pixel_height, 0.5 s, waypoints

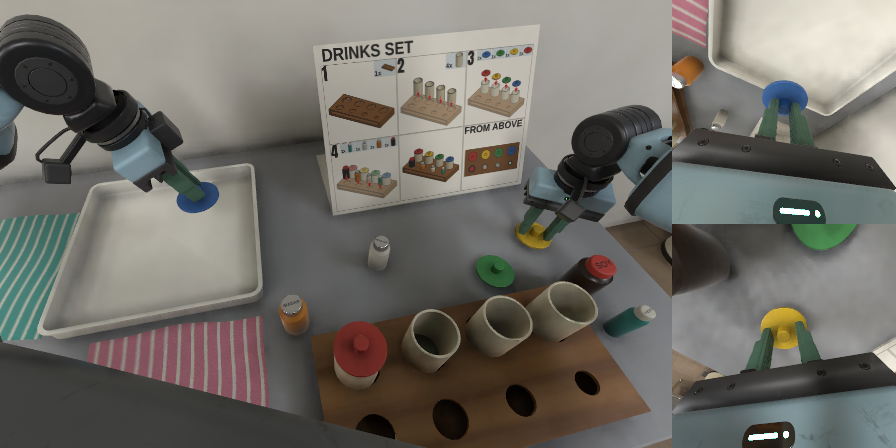R 375 467 351, 0 100 -1, -93 0 37, 31. L -218 340 336, 28 95 16, -46 -1 89, 17. Base. Head 12 52. Camera 490, 0 79 62, 100 0 0

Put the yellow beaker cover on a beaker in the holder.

R536229023500500500494 L191187150500500500497 B500500500 E500500
